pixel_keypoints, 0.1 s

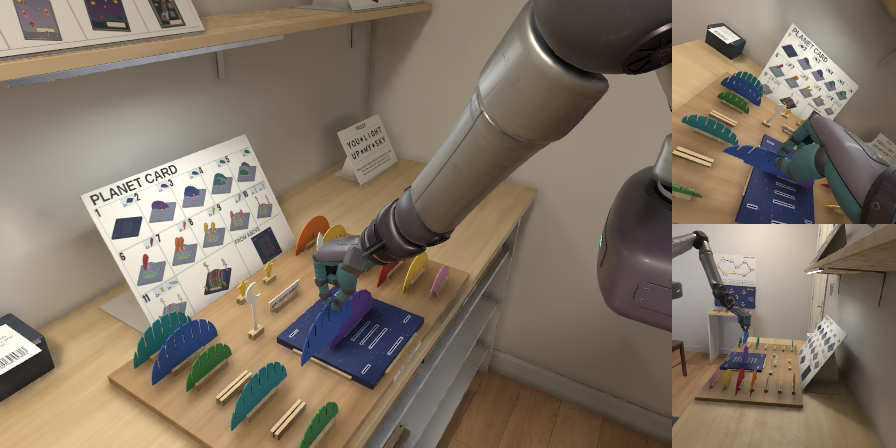R -6 121 755, -10 84 53, -76 -41 51, 0, tips 15 41 124, 16 53 125, 7 44 64, -10 42 58, -21 41 52. Base. Camera 632, 1 -88 -48

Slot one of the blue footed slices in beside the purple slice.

R530494583524588577514580576t501508498i501492497m500500500r500500500l500500500 B500500500
